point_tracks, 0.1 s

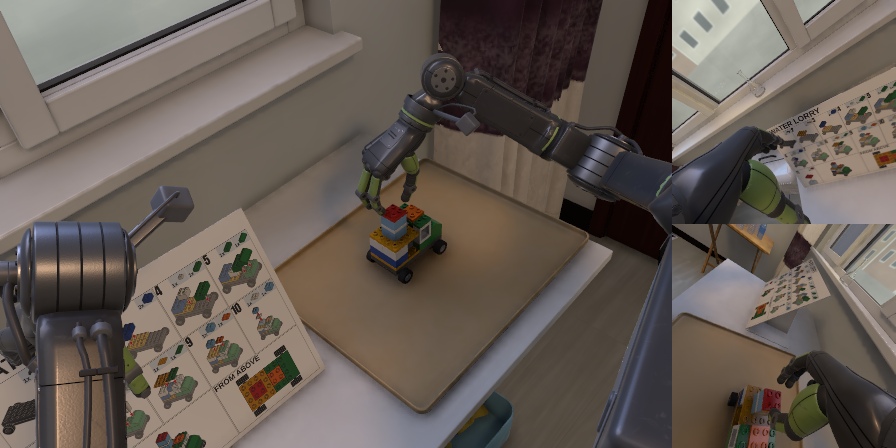R 96 -40 1024, 10 74 67, -90 35 -26, 36, tips 16 22 124, 23 72 125, 6 75 124, -10 40 65, -21 39 59. L -233 133 584, 10 73 67, 84 30 -45, 96, tips 15 12 123, 21 -106 124, 4 -106 125, -13 -107 122, -28 -104 102. Base. Camera 835, -9 -73 -67
0: (388.5, 141.2, 0.944)
1: (405.6, 193.9, 1.031)
2: (376.7, 205.1, 1.016)
3: (0.016, 0.022, 0.124)
4: (0.023, 0.072, 0.125)
5: (0.006, 0.075, 0.124)
6: (-0.010, 0.040, 0.065)
7: (-0.021, 0.039, 0.059)
10: (44.4, 276.8, 0.503)
11: (137.6, 384.9, 0.557)
12: (58.8, 336.4, 0.610)
13: (0.015, 0.012, 0.123)
14: (0.021, -0.106, 0.124)
15: (0.004, -0.106, 0.125)
16: (-0.013, -0.107, 0.122)
17: (-0.028, -0.104, 0.102)
base: (0.000, 0.000, 0.000)

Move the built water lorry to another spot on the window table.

0: (388.6, 142.5, 0.945)
1: (405.5, 192.0, 1.038)
2: (377.0, 209.4, 1.012)
3: (0.015, 0.016, 0.124)
4: (0.023, 0.077, 0.126)
5: (0.006, 0.077, 0.126)
6: (-0.010, 0.040, 0.066)
10: (44.2, 276.9, 0.503)
11: (137.5, 384.9, 0.557)
12: (58.8, 336.5, 0.610)
